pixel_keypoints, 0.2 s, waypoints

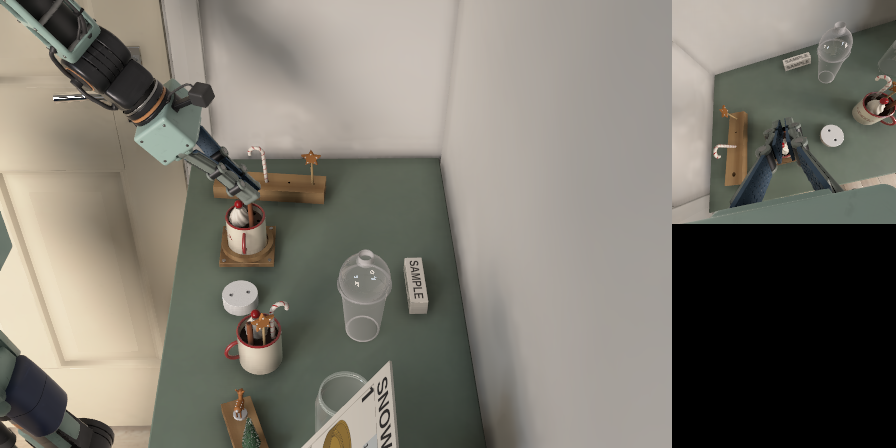R -131 -53 1271, 62 56 55, 1 69 -72, 7. Camera 1842, 1 -72 -69

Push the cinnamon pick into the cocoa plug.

R350369500410438499408451502
